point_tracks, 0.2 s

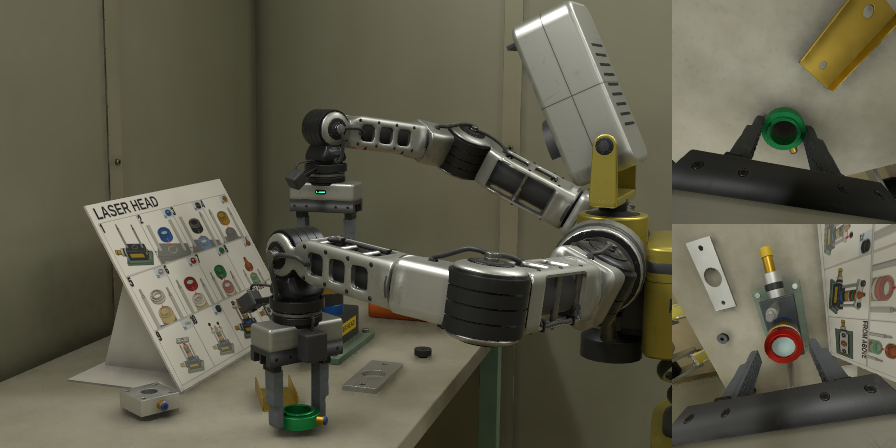R -16 51 1607, 1 99 14, -94 -4 34, 66. L -49 241 1247, 0 99 15, 81 -8 58, 54. Base. Camera 441, 0 -99 -14
0: (324.9, 181.3, 1.590)
1: (350.0, 255.1, 1.593)
2: (301.4, 252.3, 1.622)
10: (296.2, 320.0, 1.229)
11: (320.3, 405.7, 1.268)
12: (272.0, 417.1, 1.225)
base: (0.000, 0.000, 0.000)

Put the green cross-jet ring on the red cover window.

0: (324.9, 177.7, 1.588)
1: (350.0, 251.6, 1.591)
2: (301.3, 248.8, 1.620)
10: (295.3, 308.4, 1.227)
11: (316.4, 395.3, 1.263)
12: (274.4, 404.8, 1.226)
